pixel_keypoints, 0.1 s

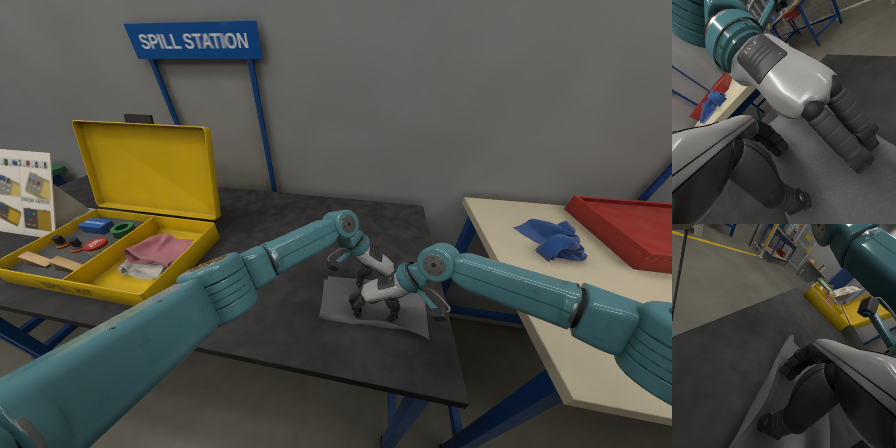R 94 226 557, -1 80 60, -98 -12 14, 64, tips 15 6 124, 21 85 125, 4 85 125. L 111 176 622, 1 79 61, -98 -10 15, 65, tips 15 -6 125, 21 -86 126, 4 -86 125. Base. Camera 530, 0 -80 -60

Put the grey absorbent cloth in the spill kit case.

R543589506550639506524632502t500504500i500495500m500495500 L542550506524592503551597506t500498500i500504500m500505500 B500500500
